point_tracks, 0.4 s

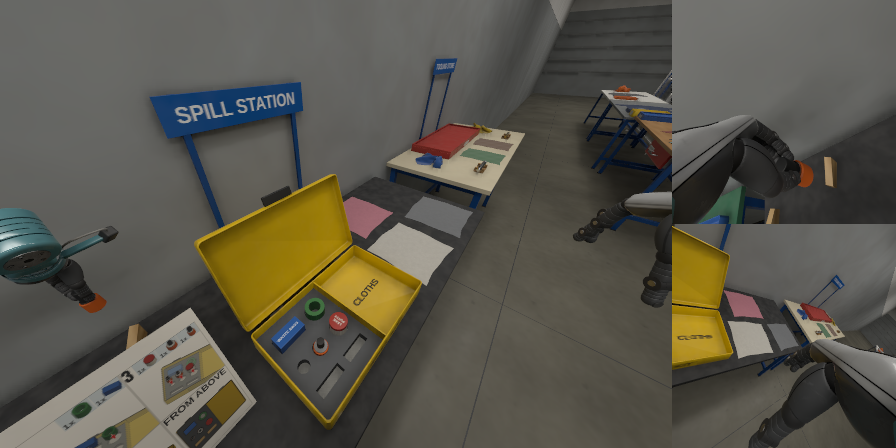R 393 53 316, 0 80 60, 17 -59 79, 96, tips 15 -12 123, 21 106 124, 4 106 125. L -523 144 464, 0 80 60, 91 25 -33, 14, tips 16 -32 124, 22 -61 125, 4 -61 126. Base. Camera 701, 0 -80 -60
0: (695.9, 183.4, 0.244)
1: (652.3, 295.1, 0.271)
2: (584.7, 234.3, 0.362)
3: (0.015, -0.012, 0.123)
4: (0.021, 0.106, 0.124)
5: (0.004, 0.106, 0.125)
10: (35.9, 250.3, 0.392)
11: (86.8, 295.3, 0.458)
12: (78.0, 289.4, 0.470)
13: (0.016, -0.032, 0.124)
14: (0.022, -0.061, 0.125)
15: (0.004, -0.061, 0.126)
base: (0.000, 0.000, 0.000)

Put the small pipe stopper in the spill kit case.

10: (67.5, 220.0, 0.375)
11: (112.0, 271.1, 0.441)
12: (109.3, 266.2, 0.452)
13: (0.016, -0.044, 0.120)
14: (0.021, -0.054, 0.123)
15: (0.004, -0.055, 0.124)
